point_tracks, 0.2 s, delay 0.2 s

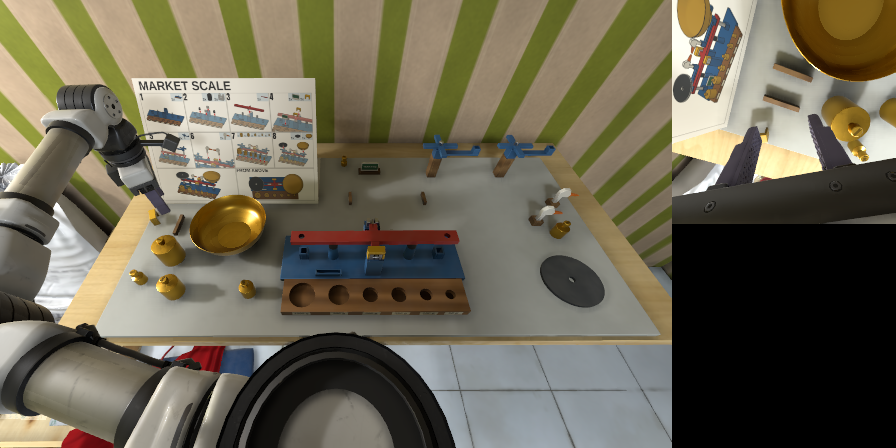R -396 -54 641, 2 62 79, 55 65 -52, 52. Base. Head 0 52. Camera 586, 0 -61 -79
0: (127.8, 156.5, 0.547)
1: (155.7, 189.7, 0.660)
2: (162.8, 209.1, 0.623)
base: (0.000, 0.000, 0.000)
head: (-0.002, 0.909)

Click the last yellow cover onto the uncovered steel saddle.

0: (113.1, 166.2, 0.591)
1: (142.4, 194.8, 0.705)
2: (145.4, 214.7, 0.667)
head: (-0.003, 0.909)
